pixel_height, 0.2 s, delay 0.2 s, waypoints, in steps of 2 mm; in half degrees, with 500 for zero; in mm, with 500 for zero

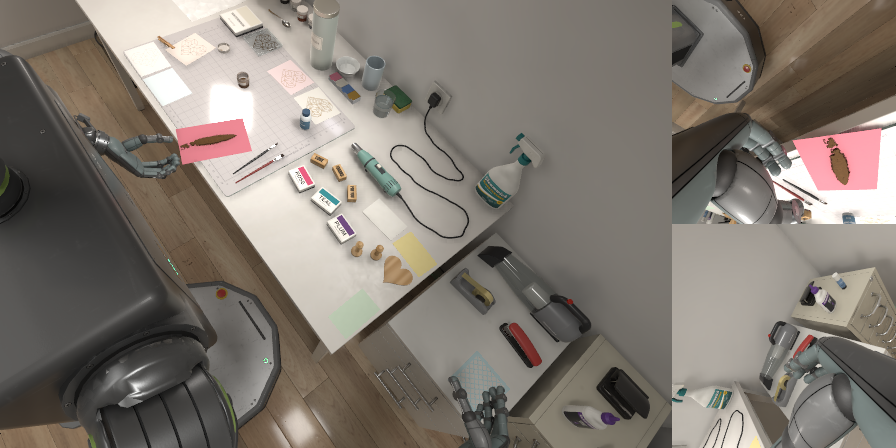R 393 792 15, 4 20 98, 89 43 -13, 114, tips 18 -13 147, 25 124 148, 5 125 149, -15 125 145, -33 123 122. L -373 907 645, 87 13 48, -8 -92 39, 40, tips 18 -27 148, 25 -85 149, 5 -85 149, -15 -85 145, -33 -88 130. Camera 1752, 11 90 43, 99 -12 0

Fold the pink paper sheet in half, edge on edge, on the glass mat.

R477388480 L162154407520520526499t500500500i500501500r500500500l500500500
